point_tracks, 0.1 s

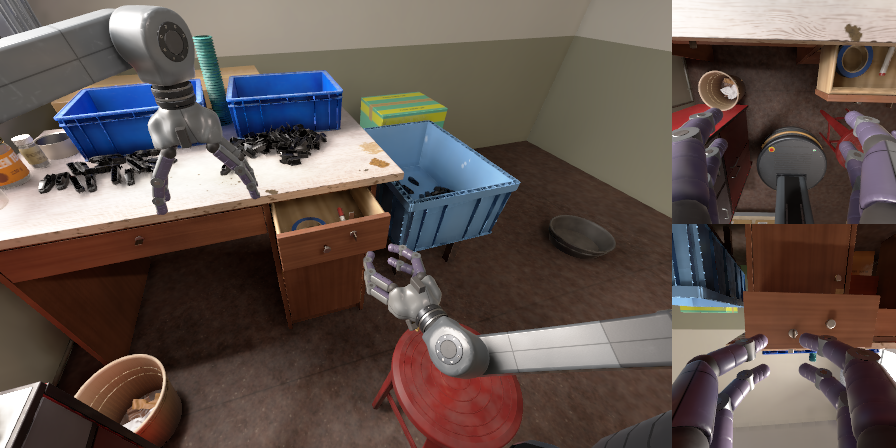R 116 89 704, -37 -51 77, -92 28 -26, 39, tips 22 -30 176, 22 29 176, -22 29 176, -22 -29 176. L -258 -62 580, 0 75 66, 96 -19 22, 151, tips 22 88 176, 22 -88 176, -22 -88 176, -22 88 176. Camera 621, 0 -75 -66
0: (409.6, 293.1, 0.611)
1: (392.1, 255.3, 0.712)
2: (371.0, 262.8, 0.696)
3: (0.022, -0.030, 0.176)
4: (0.022, 0.029, 0.176)
5: (-0.022, 0.029, 0.176)
6: (-0.022, -0.029, 0.176)
10: (188.8, 136.1, 0.501)
11: (251.5, 185.5, 0.599)
12: (162.8, 199.7, 0.561)
13: (0.022, 0.088, 0.176)
14: (0.022, -0.088, 0.176)
15: (-0.022, -0.088, 0.176)
16: (-0.022, 0.088, 0.176)

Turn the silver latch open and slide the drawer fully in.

0: (397.9, 302.2, 0.624)
1: (385.5, 261.4, 0.720)
2: (363.7, 267.7, 0.707)
10: (188.9, 136.2, 0.501)
11: (251.6, 185.5, 0.599)
12: (163.0, 199.7, 0.561)
